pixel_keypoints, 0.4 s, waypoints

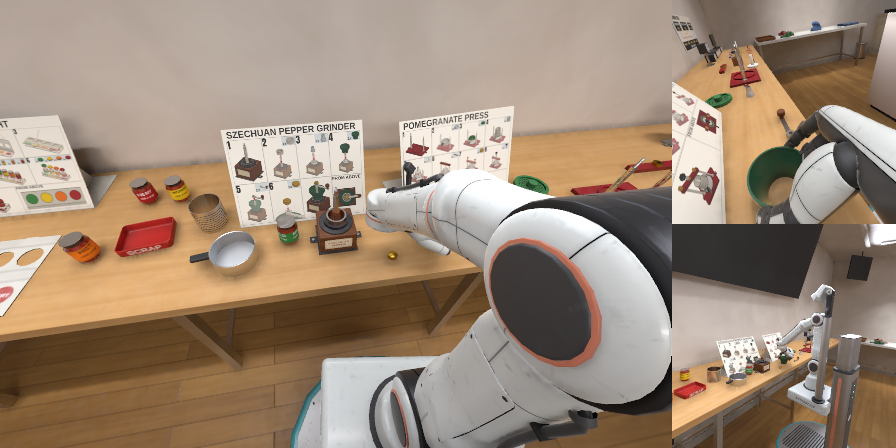R 305 0 752, 26 4 96, 92 30 -26, 65, tips 23 9 177, 22 127 179, 9 63 89, -14 60 79, -31 60 73. Base. Head -1 48. Camera 1426, 0 -67 -74

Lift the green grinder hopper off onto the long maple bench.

R606496501585492503617506500t500496500i500504500m500500500r500500500l501499501 B500500500
